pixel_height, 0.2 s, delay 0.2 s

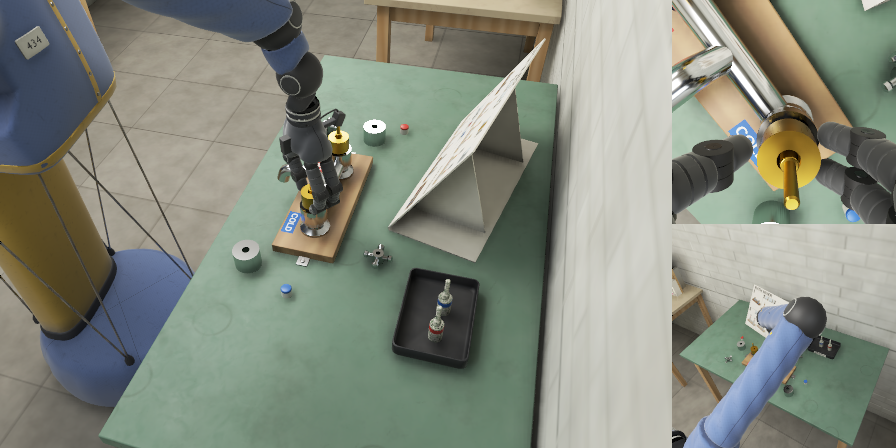R -75 779 837, 1 100 0, 56 0 -83, 47, tips 0 -35 176, 15 34 178, -15 35 178. Base. Camera 894, -3 72 69, 100 3 0

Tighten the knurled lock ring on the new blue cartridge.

R310192115500499500496t500504500i500498500m500496500 B500500500
